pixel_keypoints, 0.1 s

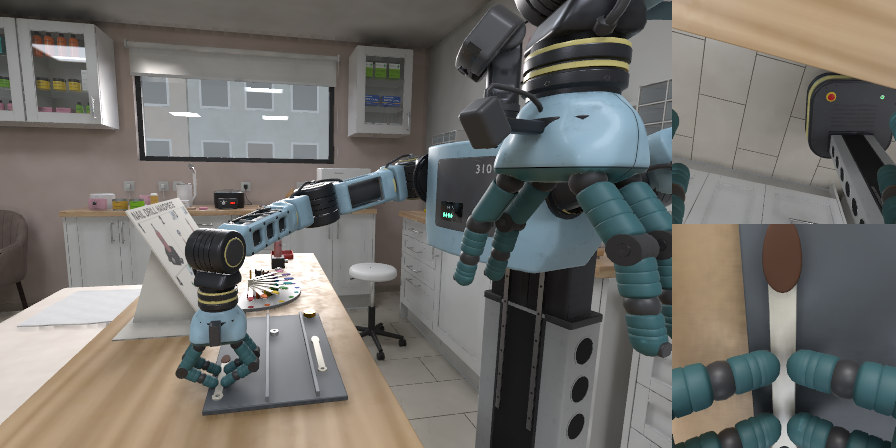R -184 259 570, -1 99 13, 98 -2 19, 2, tips 19 -9 108, 19 9 109, -19 9 109, -19 -9 109. L 157 48 257, -1 99 14, -42 -13 90, 112, tips 19 66 131, 19 -66 131, -19 -66 131, -19 66 131. Base. Camera 336, 1 -99 -13

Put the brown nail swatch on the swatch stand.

R383628499379735500391734499t500503499i500497497m500497497r500505497 L730343501 B500500500
